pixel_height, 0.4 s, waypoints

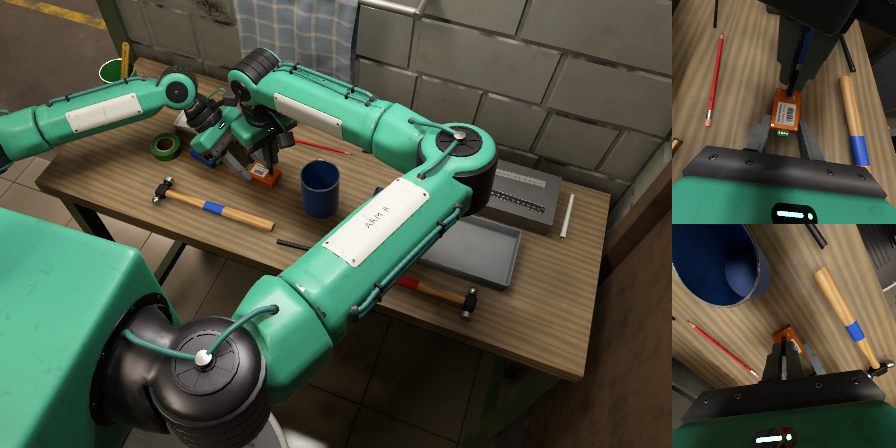R -123 841 677, 0 100 -1, -76 -1 -66, 7. L -165 893 700, 60 74 -32, -47 0 -88, 39. Base. Camera 911, 1 85 53, 100 -1 0

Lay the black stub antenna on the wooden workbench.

R269158070500500500515 L251166018500501500490 B500500500
